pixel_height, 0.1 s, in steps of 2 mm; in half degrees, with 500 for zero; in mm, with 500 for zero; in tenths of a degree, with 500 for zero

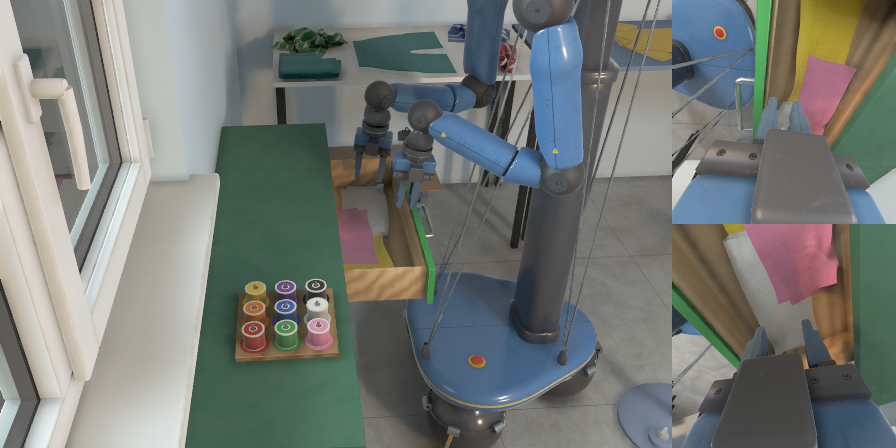R 84 935 1648, -10 100 0, -99 -10 12, 50. L 162 899 1454, -14 99 -1, -99 -15 -6, 20. Base. Camera 1682, 0 55 83, 100 0 0

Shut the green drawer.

R365161386501494506511 L414195390500500496503
